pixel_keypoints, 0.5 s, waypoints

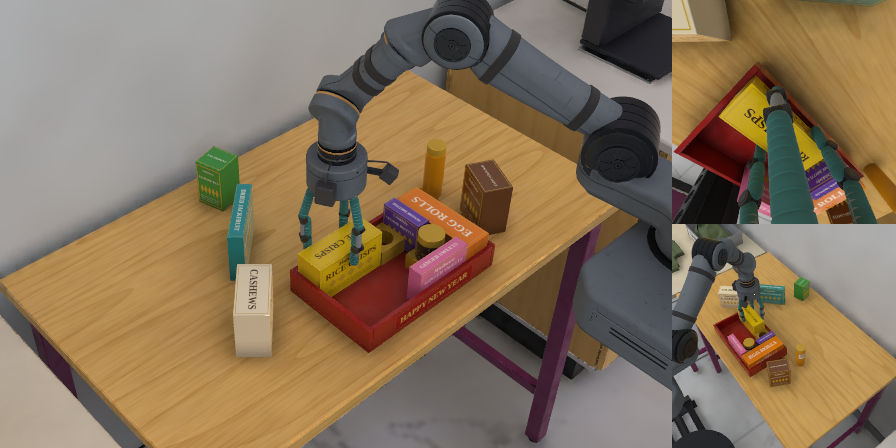R -2 36 1688, -2 75 66, -68 -49 55, 81. Base. Camera 1216, 2 -75 -66

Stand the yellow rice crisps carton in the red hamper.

R499451500521555498476505503 B500500500
